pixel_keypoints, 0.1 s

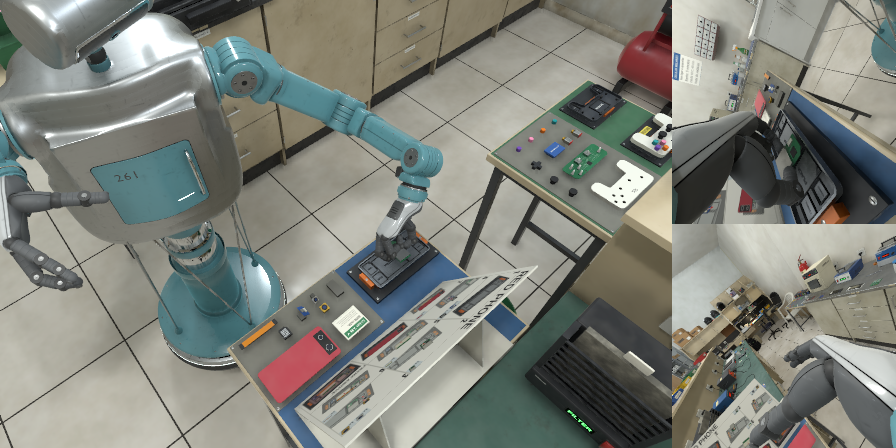R -332 16 618, 97 19 12, -13 90 -41, 96, tips 15 -12 123, 21 106 124, 4 106 125. L 146 71 1059, 28 81 52, 78 -51 36, 15, tips 18 -25 107, 17 -67 108, 6 -44 68. Base. Camera 930, -2 -59 -81

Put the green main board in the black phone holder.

R155491500 L557475501571535499565542504t500494498i501506498m500500498
